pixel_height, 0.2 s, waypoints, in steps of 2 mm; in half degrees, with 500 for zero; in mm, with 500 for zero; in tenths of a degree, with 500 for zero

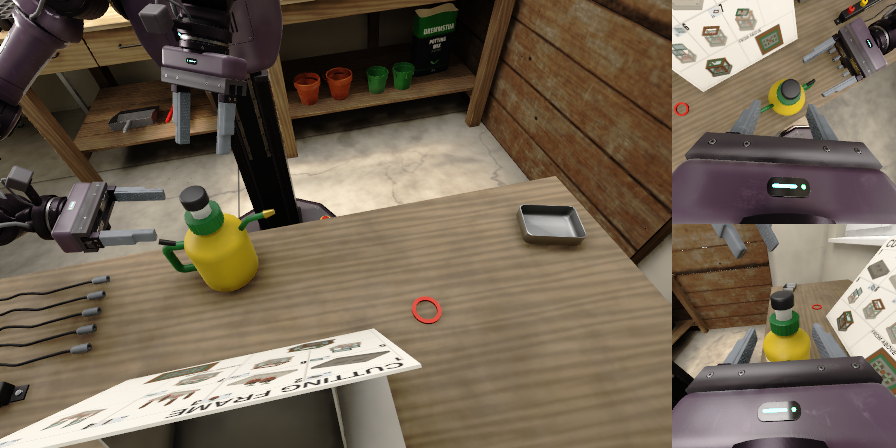R -326 406 380, 97 19 16, 17 0 -99, 80. L -219 307 432, -21 85 -48, -91 0 41, 66. Base. Camera 1375, -5 76 64, 100 6 0

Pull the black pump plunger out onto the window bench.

R152213484500500500500 L193148528501500500500 B500500500
